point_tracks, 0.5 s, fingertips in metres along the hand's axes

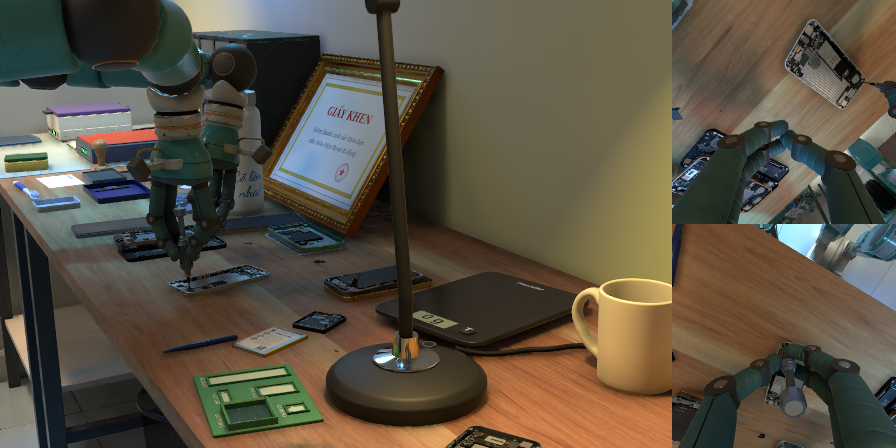R -195 31 1211, 3 97 25, -83 -11 54, 4, tips 0 -11 145, 12 10 146, -12 11 146. L -194 2 1367, -17 98 1, -34 -5 -94, 0, tips 0 5 144, 12 -3 146, -12 -5 146. Base. Camera 391, -2 -97 -25
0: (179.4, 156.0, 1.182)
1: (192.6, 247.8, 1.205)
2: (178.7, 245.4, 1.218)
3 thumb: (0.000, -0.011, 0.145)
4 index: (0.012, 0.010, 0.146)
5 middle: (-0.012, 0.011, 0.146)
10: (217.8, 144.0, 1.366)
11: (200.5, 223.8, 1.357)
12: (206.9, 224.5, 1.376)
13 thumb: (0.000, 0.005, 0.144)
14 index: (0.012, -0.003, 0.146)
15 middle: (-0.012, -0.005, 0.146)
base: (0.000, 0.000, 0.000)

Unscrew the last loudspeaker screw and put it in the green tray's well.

0: (179.4, 160.0, 1.182)
1: (191.3, 251.4, 1.207)
2: (179.9, 249.4, 1.218)
3 thumb: (0.000, 0.009, 0.134)
4 index: (0.012, -0.005, 0.139)
5 middle: (-0.012, -0.007, 0.137)
10: (217.9, 144.8, 1.366)
11: (200.5, 224.6, 1.358)
12: (206.9, 225.3, 1.377)
13 thumb: (0.000, 0.004, 0.144)
14 index: (0.012, -0.002, 0.146)
15 middle: (-0.012, -0.004, 0.145)
